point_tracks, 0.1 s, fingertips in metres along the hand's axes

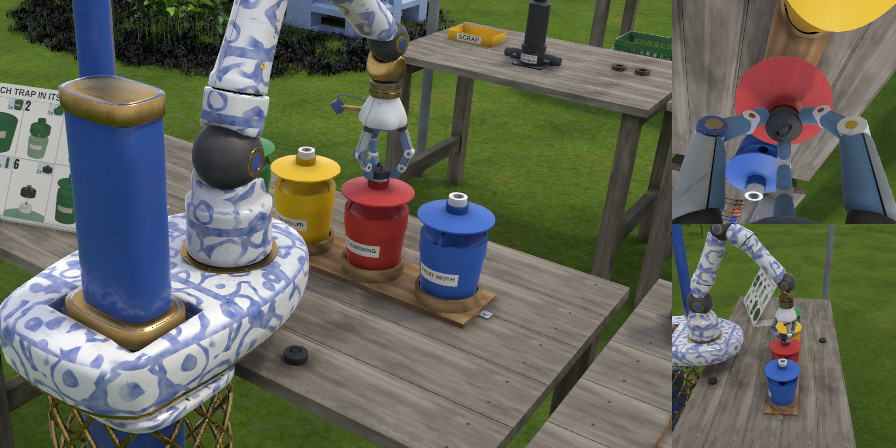R 84 -107 1681, -4 90 44, 72 -28 63, 41, tips 0 -28 146, 24 14 145, -25 14 146. Base. Camera 875, 4 -90 -44
0: (382.5, 108.5, 1.628)
1: (367.6, 171.5, 1.661)
2: (389.2, 164.0, 1.700)
3 thumb: (0.000, -0.028, 0.146)
4 index: (0.024, 0.014, 0.145)
5 middle: (-0.025, 0.014, 0.146)
base: (0.000, 0.000, 0.000)

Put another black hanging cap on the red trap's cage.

0: (382.5, 108.5, 1.628)
1: (367.4, 171.6, 1.661)
2: (389.5, 163.9, 1.700)
3 thumb: (0.000, -0.029, 0.146)
4 index: (0.026, 0.014, 0.145)
